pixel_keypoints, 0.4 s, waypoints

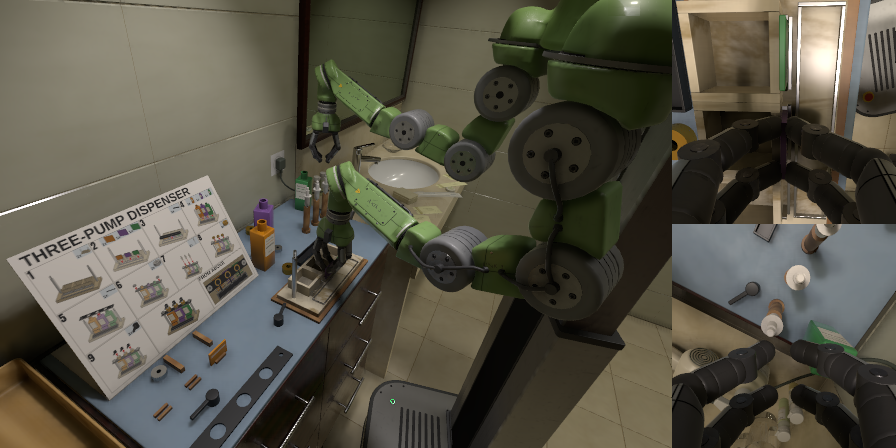R -41 -227 1145, -8 85 52, -100 -5 -7, 10, tips 18 -13 147, 18 12 146, -18 12 146, -18 -13 146. L -16 109 917, -13 82 56, 86 38 -35, 0, tips 18 7 146, 18 -7 147, -18 -7 146, -18 7 145. Base. Camera 650, 8 -85 -52

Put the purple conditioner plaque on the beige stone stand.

R489345500i500500500m500500500r500500500 L499505501497562499489555502t500503500i500497500m500498500r500503501 B500500500
